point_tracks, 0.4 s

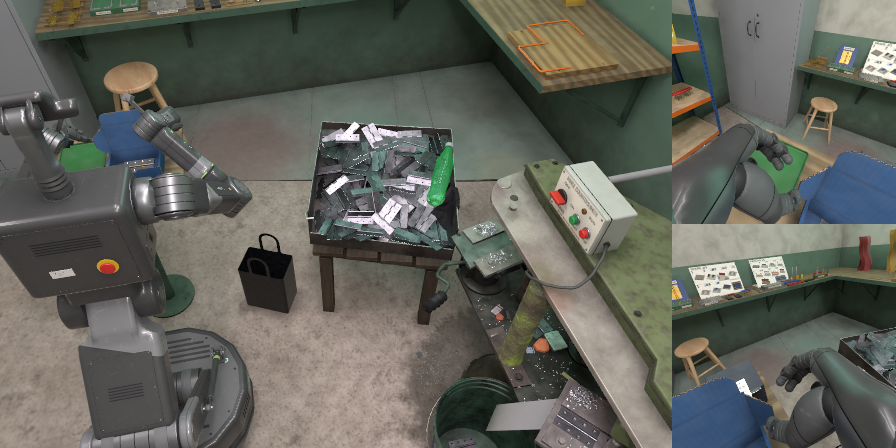R -570 -321 1679, -49 18 85, 60 -65 47, 39, tips 15 20 124, 24 73 125, 7 74 125, -10 40 66, -21 39 59. L -809 -278 1657, 37 5 93, 83 42 -35, 31, tips 15 -24 124, 24 -69 125, 6 -70 125, -10 -40 66, -22 -39 59. Base. Camera 2017, -2 -67 -74
0: (166.9, 110.4, 1.577)
1: (152.2, 129.0, 1.665)
2: (165.9, 118.9, 1.693)
3: (0.015, 0.020, 0.124)
4: (0.024, 0.073, 0.125)
5: (0.007, 0.074, 0.125)
6: (-0.010, 0.040, 0.066)
7: (-0.021, 0.039, 0.059)
10: (49.1, 127.9, 1.545)
11: (87.5, 139.1, 1.648)
12: (76.9, 133.3, 1.666)
13: (0.015, -0.024, 0.124)
14: (0.024, -0.069, 0.125)
15: (0.006, -0.070, 0.125)
16: (-0.010, -0.040, 0.066)
17: (-0.022, -0.039, 0.059)
base: (0.000, 0.000, 0.000)

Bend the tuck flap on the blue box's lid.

0: (146.2, 98.2, 1.544)
1: (147.3, 122.8, 1.650)
2: (156.5, 108.0, 1.667)
4: (0.023, 0.073, 0.125)
10: (41.4, 117.3, 1.546)
11: (77.9, 138.7, 1.640)
12: (72.9, 128.5, 1.663)
13: (0.015, -0.023, 0.124)
16: (-0.010, -0.040, 0.065)
17: (-0.021, -0.039, 0.059)
